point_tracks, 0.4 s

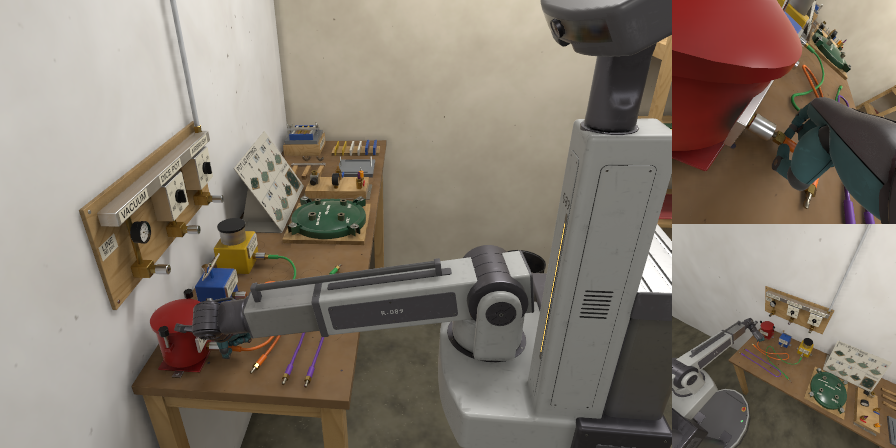R -272 335 1311, 1 88 48, 23 -47 85, 0, tips 17 37 103, 19 59 103, 7 32 70, -8 29 65, -17 31 57. Base. Camera 925, -6 -88 -48
0: (226.1, 315.0, 1.253)
1: (229.8, 353.6, 1.302)
2: (233.0, 348.4, 1.319)
3: (0.017, 0.037, 0.103)
4: (0.019, 0.059, 0.103)
5: (0.007, 0.032, 0.070)
6: (-0.008, 0.029, 0.065)
7: (-0.017, 0.031, 0.057)
base: (0.000, 0.000, 0.000)

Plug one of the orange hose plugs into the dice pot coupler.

0: (221.3, 315.6, 1.251)
1: (225.4, 354.3, 1.301)
2: (228.5, 349.0, 1.318)
3: (0.022, 0.061, 0.086)
4: (0.025, 0.036, 0.084)
5: (0.007, 0.033, 0.070)
6: (-0.008, 0.028, 0.063)
7: (-0.016, 0.031, 0.057)
